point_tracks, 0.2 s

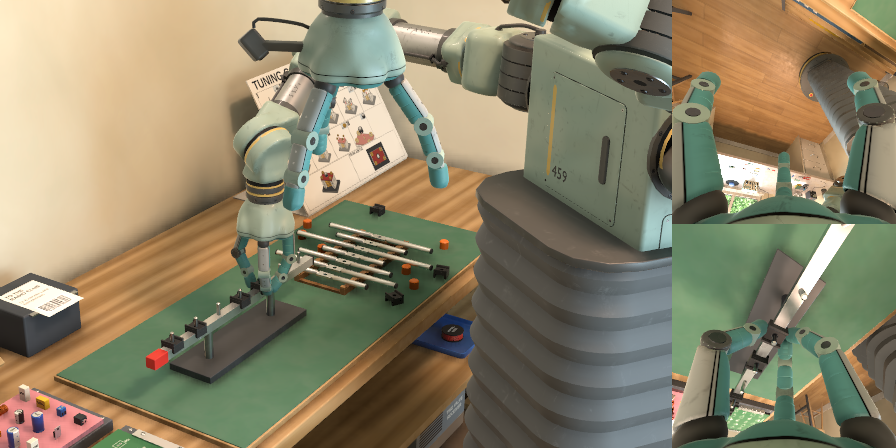R -111 96 1798, -1 92 40, 84 22 -49, 16, tips 0 -29 148, 8 6 148, -7 6 147. L 13 -51 1042, -1 92 40, -38 -37 85, 142, tips 0 82 147, 71 -41 147, -71 -41 147. Base. Camera 906, 1 -92 -40
0: (264.6, 213.8, 1.750)
1: (256.6, 279.8, 1.807)
2: (274.9, 285.4, 1.789)
3: (0.000, -0.029, 0.148)
4: (0.008, 0.006, 0.148)
5: (-0.007, 0.006, 0.147)
10: (350.8, 42.0, 0.994)
11: (317.2, 141.3, 1.111)
12: (385.6, 199.4, 0.974)
13: (0.000, 0.082, 0.147)
14: (0.071, -0.041, 0.147)
15: (-0.071, -0.041, 0.147)
base: (0.000, 0.000, 0.000)

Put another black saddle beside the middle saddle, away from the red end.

0: (264.8, 214.4, 1.751)
1: (260.5, 281.4, 1.804)
2: (271.2, 284.7, 1.794)
3: (0.000, -0.016, 0.144)
4: (0.006, -0.002, 0.146)
5: (-0.004, -0.002, 0.144)
10: (351.1, 42.0, 0.994)
11: (317.2, 141.2, 1.111)
12: (385.7, 199.5, 0.974)
